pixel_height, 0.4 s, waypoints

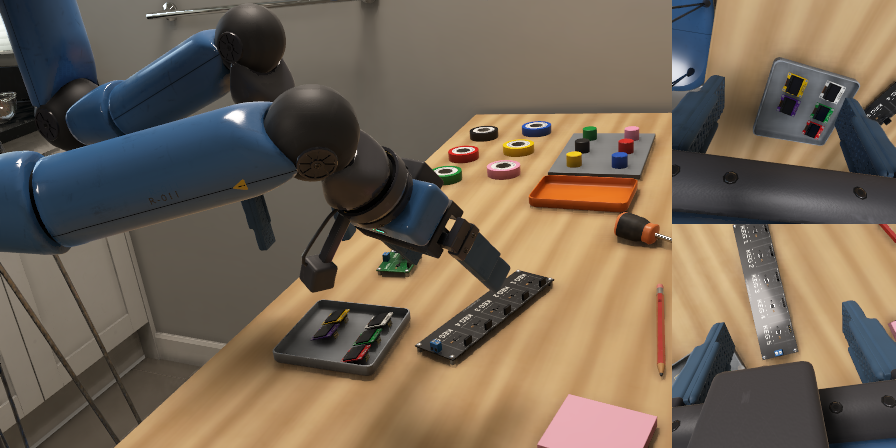R 69 321 650, 49 77 42, 65 0 -76, 94. L -82 327 783, 11 99 -6, 95 -12 -30, 94. Camera 433, -5 38 92, 99 14 0

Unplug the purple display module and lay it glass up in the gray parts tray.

R444249133500503500500 L301210126498495497500
